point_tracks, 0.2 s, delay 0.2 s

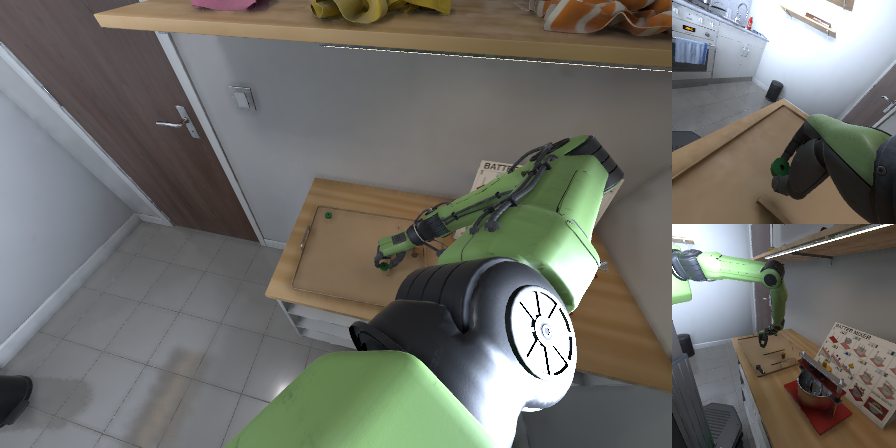R 159 136 734, -12 70 70, -99 -7 -9, 12, tips 15 28 124, 15 66 125, 7 45 63, -10 43 55. Base. Head -41 53. Camera 739, 0 -61 -80
0: (394.5, 240.7, 0.650)
1: (388.2, 264.7, 0.736)
2: (378.6, 264.1, 0.733)
3: (0.015, 0.028, 0.124)
4: (0.015, 0.066, 0.125)
5: (0.007, 0.045, 0.063)
6: (-0.010, 0.043, 0.055)
base: (0.000, 0.000, 0.000)
head: (-0.713, 0.919)

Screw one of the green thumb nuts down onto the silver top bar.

0: (394.8, 240.8, 0.650)
1: (386.6, 264.6, 0.735)
2: (380.7, 264.3, 0.733)
3: (0.015, 0.042, 0.120)
4: (0.017, 0.054, 0.122)
base: (0.000, 0.000, -0.230)
head: (-0.711, 0.919)
